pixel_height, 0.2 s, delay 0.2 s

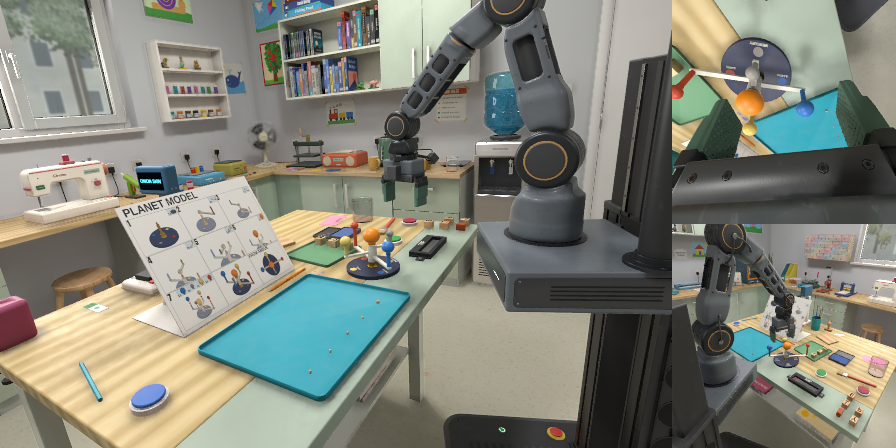R 163 237 985, 0 100 -1, 65 0 -76, 94. Base. Camera 437, -2 28 96, 100 8 0

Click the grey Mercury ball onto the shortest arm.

done
